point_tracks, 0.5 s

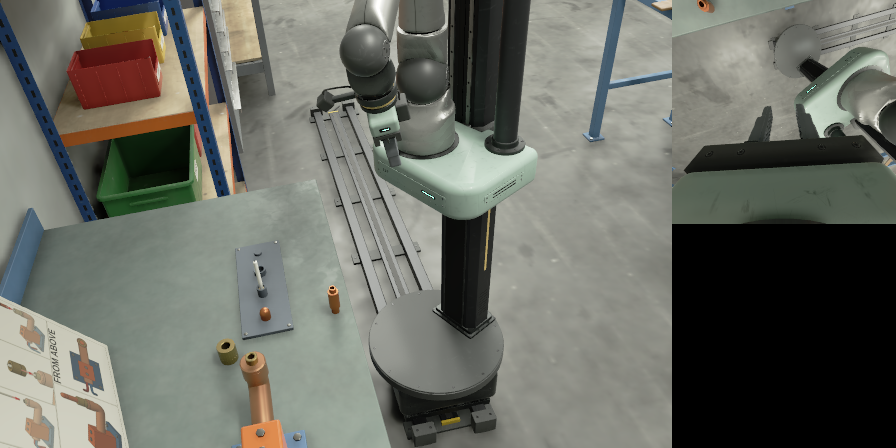R 103 -131 1101, 26 61 75, -8 -76 64, 34. Base. Camera 1731, -10 -77 -62
0: (377.9, 100.7, 1.011)
1: (393.9, 161.1, 1.084)
2: (389.9, 140.9, 1.118)
base: (0.000, 0.000, 0.000)

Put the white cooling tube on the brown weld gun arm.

0: (337.9, 124.6, 1.048)
1: (341.2, 187.3, 1.113)
2: (332.4, 169.6, 1.149)
